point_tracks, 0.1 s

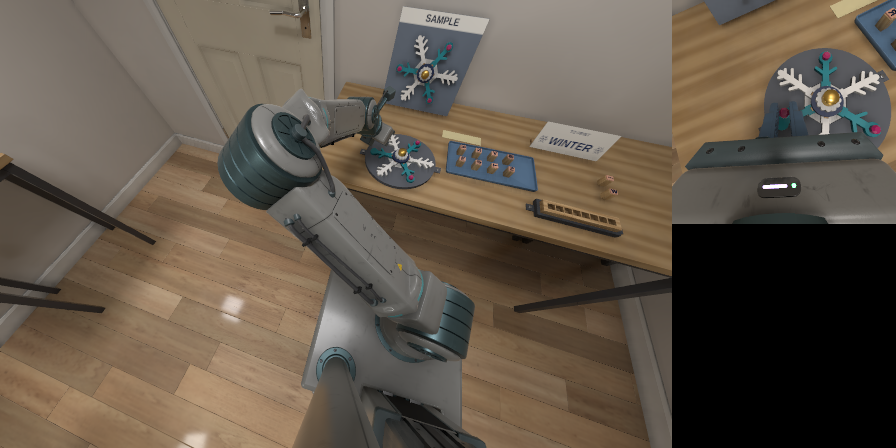R 148 -286 737, 41 -10 91, 77 57 -28, 15. Base. Head 14 63. Camera 1407, 0 -45 -89
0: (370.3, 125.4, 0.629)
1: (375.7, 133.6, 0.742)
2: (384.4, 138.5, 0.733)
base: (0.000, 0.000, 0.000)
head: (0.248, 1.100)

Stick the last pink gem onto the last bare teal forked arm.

0: (364.6, 132.5, 0.646)
1: (372.4, 140.5, 0.758)
2: (377.4, 143.4, 0.752)
base: (0.000, 0.000, -0.001)
